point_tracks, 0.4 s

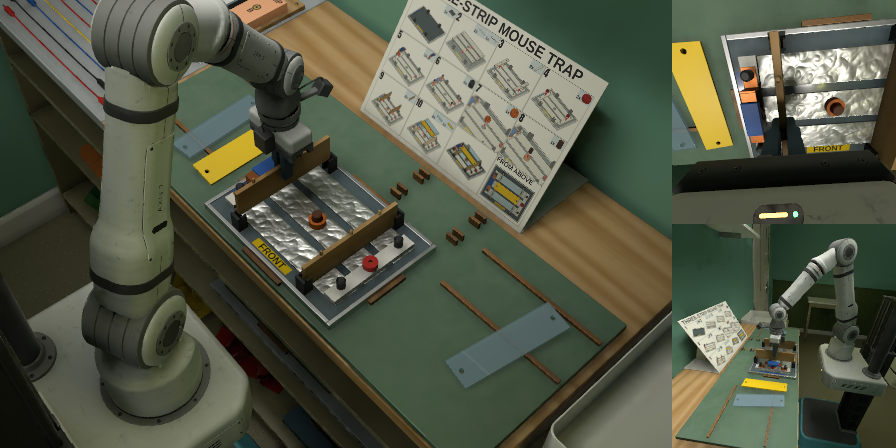R -90 -94 1469, 0 63 78, 66 58 -48, 7. Base. Camera 1181, -1 -63 -78
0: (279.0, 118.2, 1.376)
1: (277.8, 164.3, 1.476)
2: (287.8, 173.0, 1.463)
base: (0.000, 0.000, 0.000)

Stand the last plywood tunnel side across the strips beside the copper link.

0: (279.5, 122.7, 1.383)
1: (279.6, 169.3, 1.481)
2: (287.0, 175.8, 1.472)
